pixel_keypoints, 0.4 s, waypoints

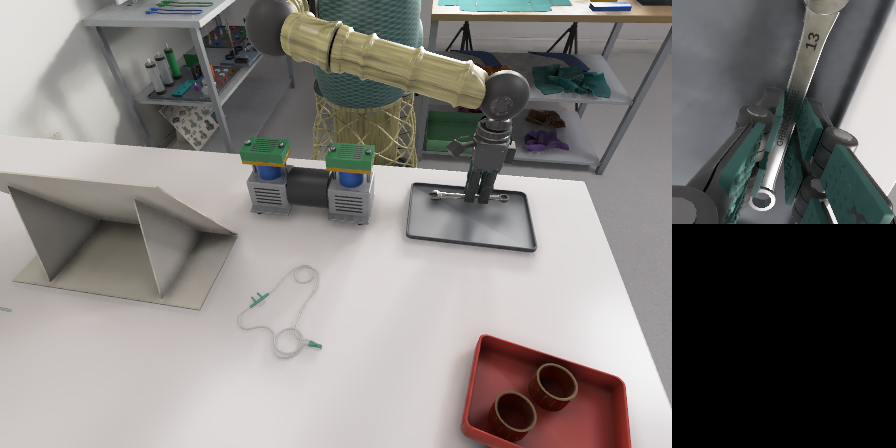R 317 -71 859, 5 71 71, 21 -70 68, 13. Base. Camera 603, -5 -70 -71

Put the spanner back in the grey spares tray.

R650387504638459508638450498 B500500500
